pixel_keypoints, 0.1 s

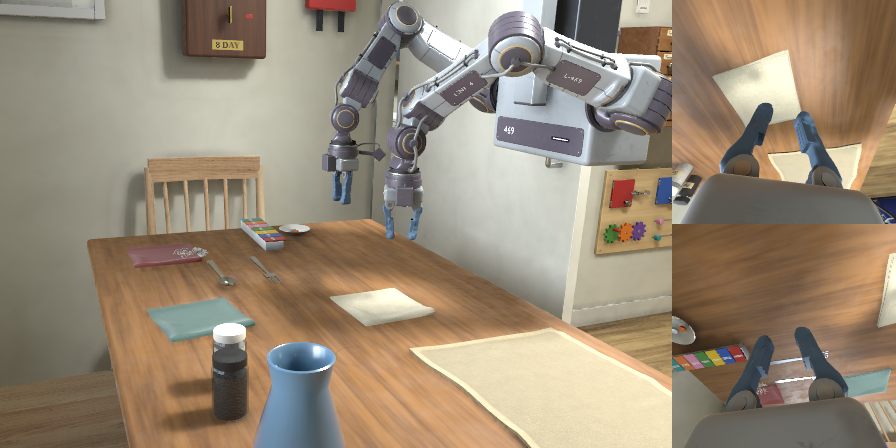R 13 -63 1476, -3 97 25, 44 24 -87, 25. L 128 16 1270, -3 97 25, 100 4 -6, 25. Base. Camera 463, 3 -97 -25

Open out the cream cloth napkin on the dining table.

R502399500496474499505480499 L562447514569535517547536510 B500500500
